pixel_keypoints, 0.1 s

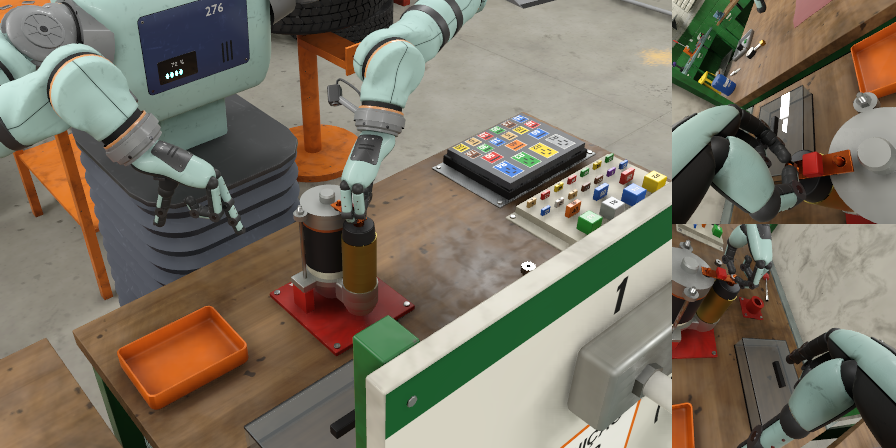R -160 -1 904, 4 80 60, 98 9 -18, 60, tips 13 -11 103, 13 88 104, 5 37 63. L 31 -9 1024, 4 80 60, 33 -57 75, 1, tips 14 -29 91, 16 -47 92, 6 -37 57. Base. Camera 795, -3 -80 -60

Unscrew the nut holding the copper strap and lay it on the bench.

R349365500334494499395502500t500500500i500501500m500500500 L521373500525481502520497498t500502500i499498500m500500501 B500500500
